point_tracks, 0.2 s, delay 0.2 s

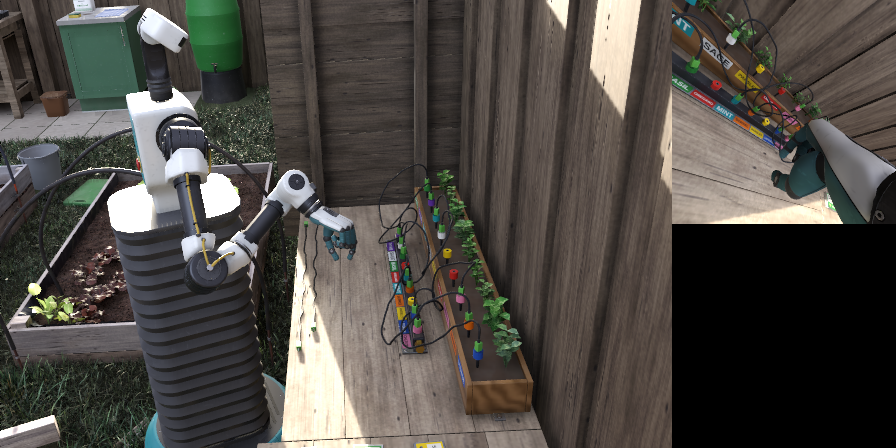R 18 82 1757, 13 97 21, 97 -7 -25, 10, tips 15 29 124, 15 65 126, 7 43 74, -10 40 66, -21 39 60. Base. Camera 1066, -6 -88 -47
0: (336.0, 209.6, 1.731)
1: (336.2, 254.7, 1.761)
2: (347.4, 254.0, 1.753)
3: (0.015, 0.029, 0.124)
4: (0.015, 0.065, 0.126)
5: (0.007, 0.043, 0.074)
6: (-0.010, 0.040, 0.066)
7: (-0.021, 0.039, 0.060)
base: (0.000, 0.000, 0.000)

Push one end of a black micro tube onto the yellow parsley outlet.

0: (314.5, 237.7, 1.743)
1: (310.7, 284.2, 1.744)
2: (322.3, 283.8, 1.741)
